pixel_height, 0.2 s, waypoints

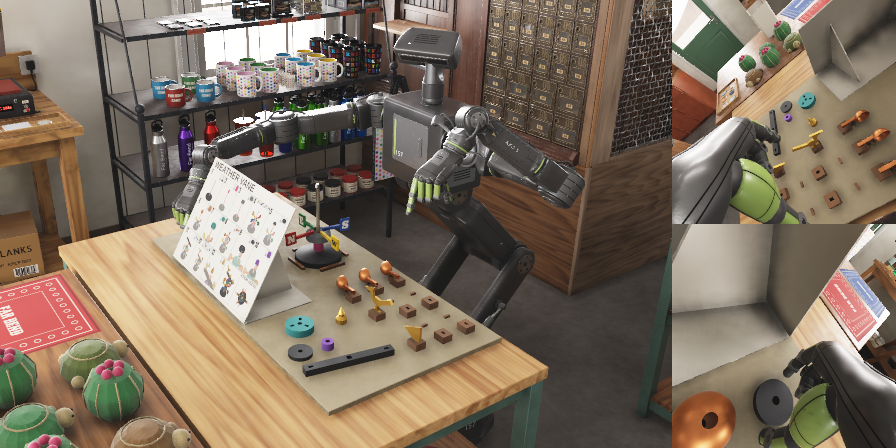R -411 972 2019, 0 100 1, -44 0 -90, 44, tips 15 6 125, 15 87 125, 6 43 74, -10 40 66, -22 39 60. L 219 735 1670, 0 100 0, 83 0 55, 72, tips 15 12 123, 15 -106 124, 6 -43 74, -10 -40 66, -22 -39 60. Base. Camera 1008, 0 42 91, 100 0 0

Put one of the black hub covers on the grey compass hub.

R194232031499500500499t500500500i500500500m500500499r500500500l500500500 L428204273500500500499t500500500i500500500m500500501r500500500l500500500
